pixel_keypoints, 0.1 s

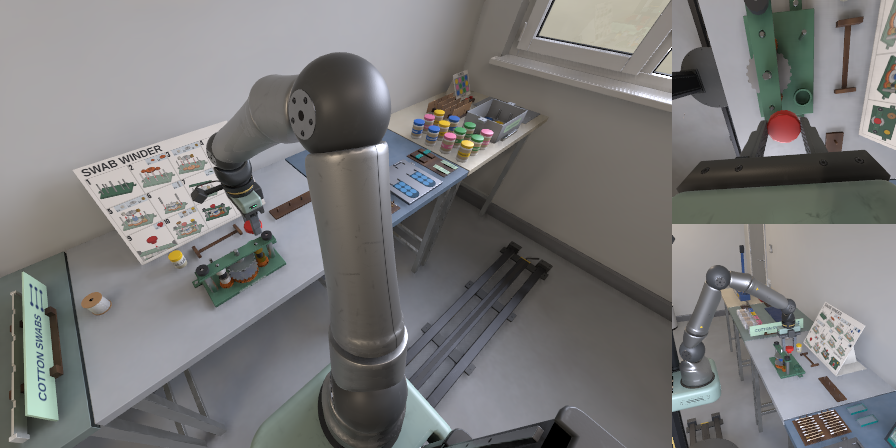R -222 1 713, 0 68 74, -63 -57 52, 45. Base. Camera 675, 0 -68 -73

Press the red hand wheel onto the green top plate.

R388464457407526465397506460
